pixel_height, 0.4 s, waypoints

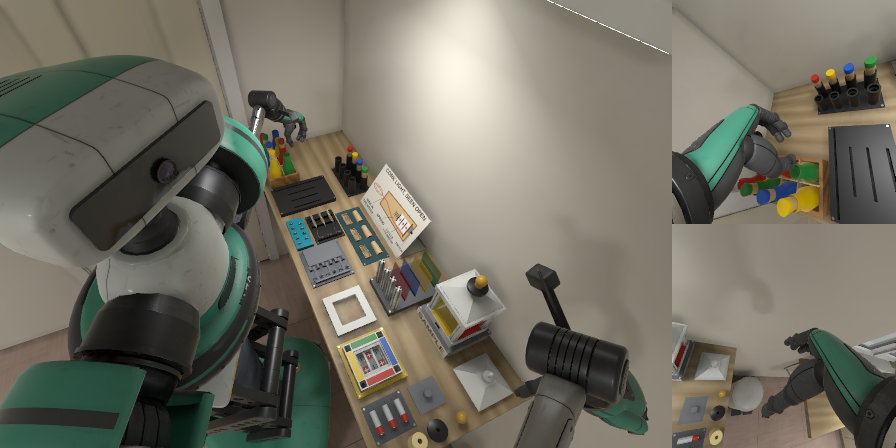R 326 509 105, 0 100 0, 100 0 -3, 96, tips 15 -12 123, 21 106 124, 4 106 125, -13 107 122, -28 104 102. L -133 714 937, -1 100 -2, -60 -2 -80, 27, tips 14 -26 124, 23 -68 126, 6 -68 125, -10 -40 66, -22 -39 60. Base. Camera 894, 1 78 62, 100 -1 0

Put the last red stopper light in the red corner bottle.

R565392384 L335140144501501499499t500500500i500501500m500500500r500500500l501499499 B500500500
